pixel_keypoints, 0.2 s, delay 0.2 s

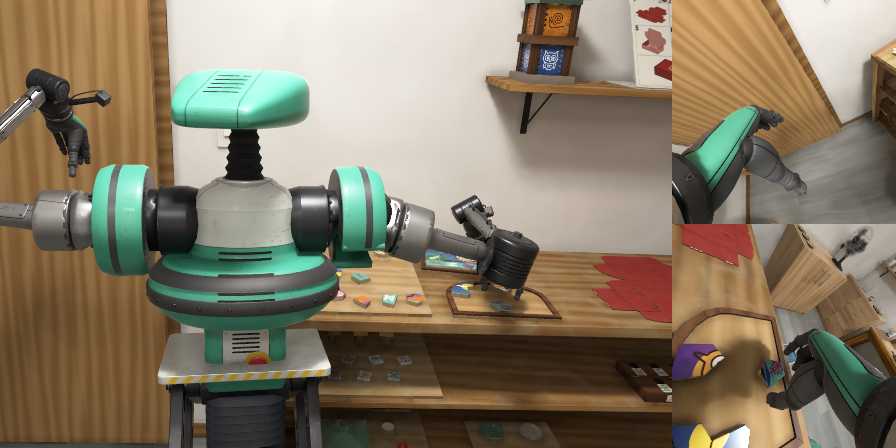R 414 167 1454, -3 95 31, 82 20 -54, 46, tips 15 5 124, 15 88 126, 7 43 74, -10 41 66, -21 39 59. L -596 -135 1345, -5 94 34, 16 35 -92, 96, tips 15 12 123, 21 -106 124, 4 -106 125, -13 -107 122, -28 -104 102. Base. Camera 681, 5 -94 -33

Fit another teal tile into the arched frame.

R647518509627584496656585522t500499500i500501500m500500499r500500500l501500499 L238334500 B500500500
